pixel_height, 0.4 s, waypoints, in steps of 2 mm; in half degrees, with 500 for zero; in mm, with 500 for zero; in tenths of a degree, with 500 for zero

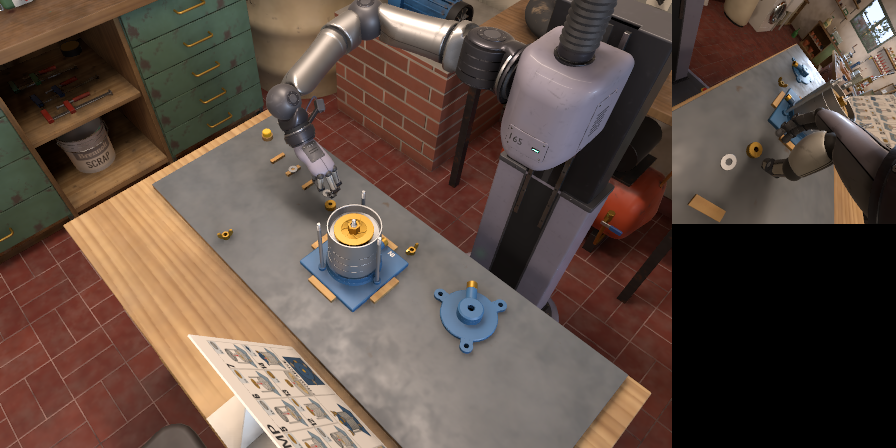R -46 811 754, 3 100 2, 63 0 -78, 34, tips 13 16 105, 20 63 105, 5 63 105, -8 34 55. Base. Camera 1755, -2 78 62, 100 3 0

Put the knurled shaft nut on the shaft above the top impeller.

R324190462499492503501t500500500i500500500m500500500r500500500 B500500500
